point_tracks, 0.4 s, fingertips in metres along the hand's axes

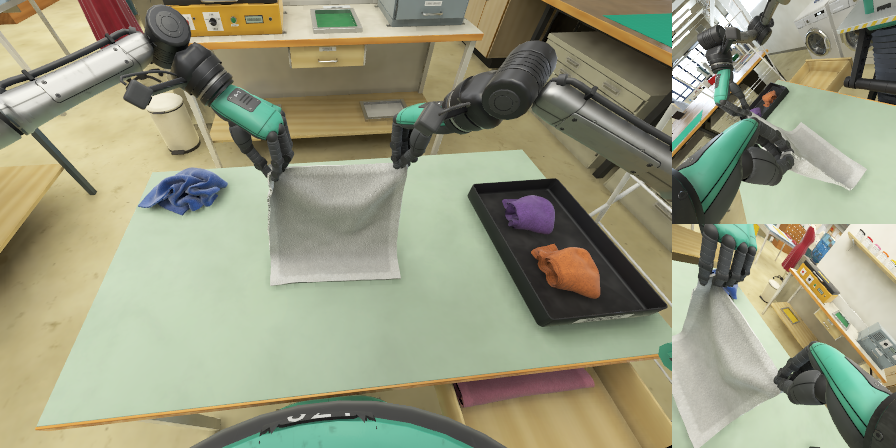R 121 -110 505, -4 58 82, -52 -71 47, 0, tips 15 51 122, 22 53 126, 2 49 127, -12 47 121, -28 49 109. L -115 -93 489, 7 64 76, -96 -15 22, 0, tips 19 -45 122, 24 -58 126, 4 -52 124, -13 -50 122, -28 -51 109. Base. Head -6 49. Camera 1377, 0 -62 -78
0: (421.7, 100.1, 0.407)
1: (405.7, 165.5, 0.501)
2: (398.7, 158.8, 0.510)
3 thumb: (0.015, 0.051, 0.122)
4 index: (0.022, 0.053, 0.126)
5 middle: (0.002, 0.049, 0.127)
6 ring: (-0.012, 0.047, 0.121)
7 little: (-0.028, 0.049, 0.109)
10: (247.8, 103.0, 0.397)
11: (264.0, 169.0, 0.491)
12: (274.5, 170.3, 0.487)
13 thumb: (0.019, -0.045, 0.122)
14 index: (0.024, -0.058, 0.126)
15 middle: (0.004, -0.052, 0.124)
16 ring: (-0.013, -0.050, 0.122)
17 little: (-0.028, -0.051, 0.109)
base: (0.000, 0.000, 0.000)
head: (-0.101, 0.850)

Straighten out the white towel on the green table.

0: (411.3, 110.8, 0.449)
1: (398.3, 169.2, 0.543)
2: (391.9, 162.9, 0.552)
3 thumb: (0.021, 0.081, 0.101)
4 index: (0.019, 0.029, 0.114)
5 middle: (0.006, 0.035, 0.119)
10: (253.9, 113.6, 0.441)
11: (267.6, 172.2, 0.535)
12: (277.2, 173.4, 0.530)
13 thumb: (0.020, -0.076, 0.104)
14 index: (0.019, -0.035, 0.115)
15 middle: (0.005, -0.044, 0.119)
head: (-0.101, 0.851)
